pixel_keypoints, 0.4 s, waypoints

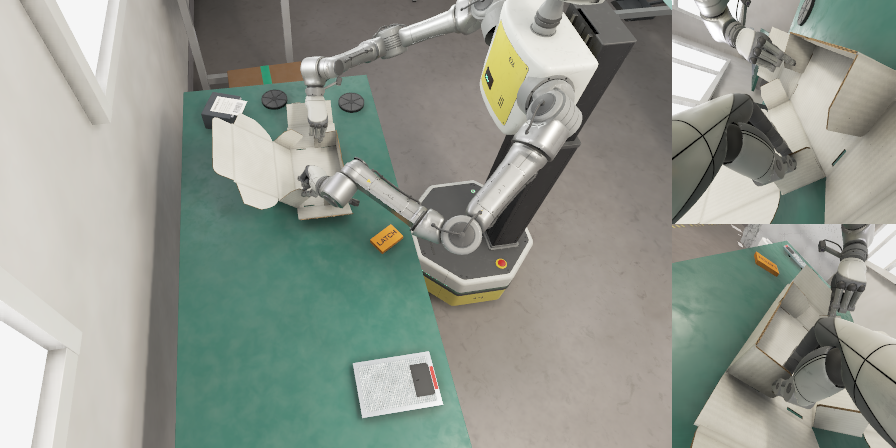R -58 -302 1674, -9 62 78, 13 78 -61, 0, tips 18 44 134, 18 57 135, 7 49 68, -11 46 60. L -100 -103 1505, -55 40 74, 9 90 -42, 0, tips 17 -44 133, 18 -56 135, 7 -48 71, -11 -44 63. Base. Camera 1296, 1 -54 -84

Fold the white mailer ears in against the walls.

R485331504482368506483376502t501528487i506471485m500499500r500499501 L502430521477458512476450512t503473486i506528484m500499497r500498498 B500500500
